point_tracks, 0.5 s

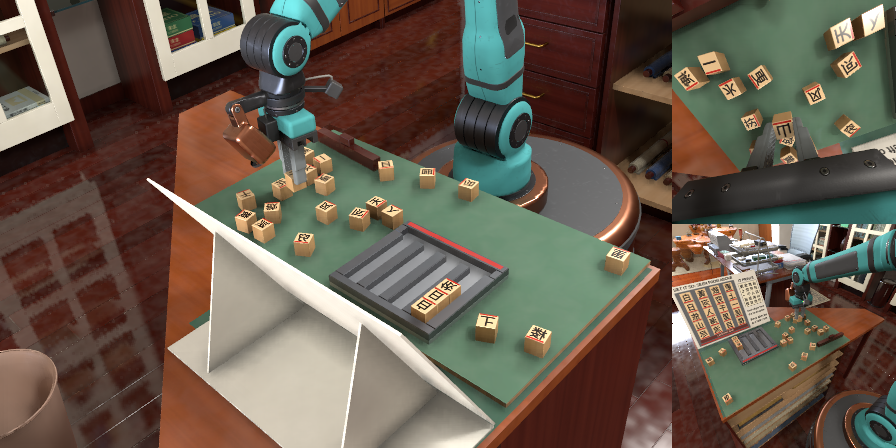R -70 -87 1225, 9 81 58, 54 45 -71, 25. Camera 1430, -9 -81 -58
0: (283.8, 106.7, 1.155)
1: (286.9, 165.8, 1.241)
2: (300.2, 176.4, 1.209)

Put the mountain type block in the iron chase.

0: (350.9, 128.7, 1.056)
1: (353.5, 194.9, 1.132)
2: (361.7, 199.9, 1.119)
